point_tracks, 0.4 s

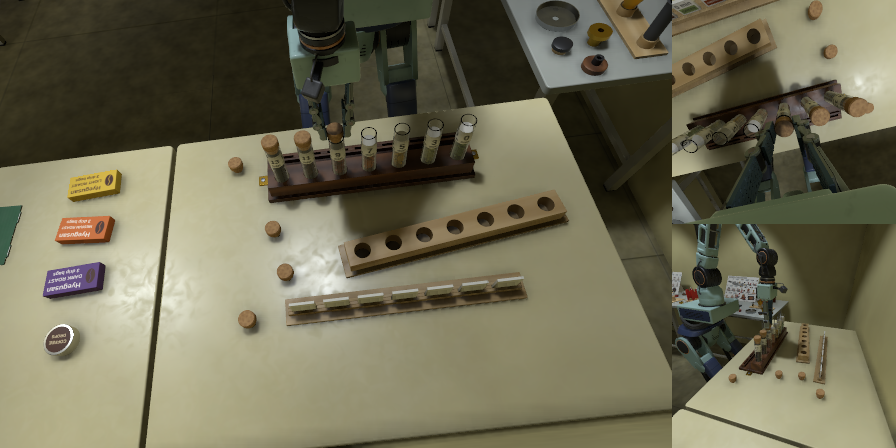R -3 -175 690, 8 44 90, -99 13 3, 31. Base. Camera 728, -8 -44 -90
0: (326.3, 72.5, 0.582)
1: (347.1, 123.3, 0.689)
2: (319.2, 127.1, 0.691)
base: (0.000, 0.000, 0.000)

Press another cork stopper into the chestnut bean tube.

0: (327.5, 81.5, 0.598)
1: (339.5, 131.0, 0.705)
2: (328.6, 132.4, 0.705)
